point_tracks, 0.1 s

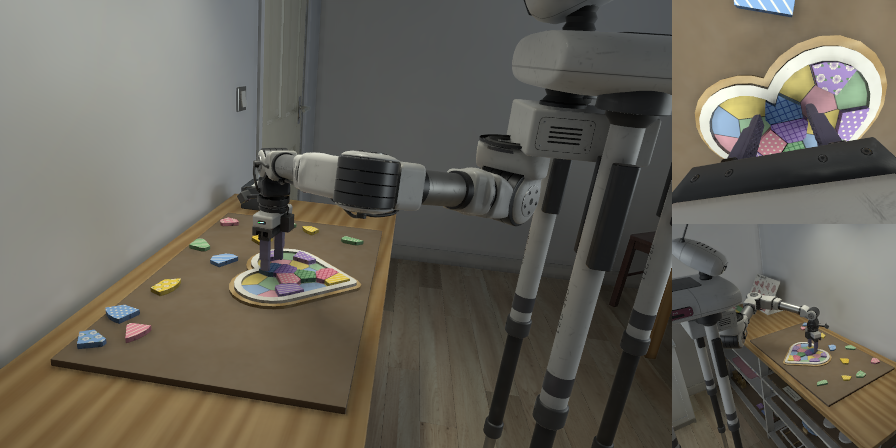R -146 81 1127, -7 94 33, 31 -29 90, 60. Base. Camera 1332, 7 -94 -33
0: (272.5, 208.4, 1.088)
1: (263.4, 265.0, 1.091)
2: (278.5, 252.5, 1.164)
base: (0.000, 0.000, 0.000)

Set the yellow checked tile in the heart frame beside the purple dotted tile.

0: (270.8, 198.5, 1.106)
1: (264.7, 254.6, 1.108)
2: (274.2, 242.1, 1.183)
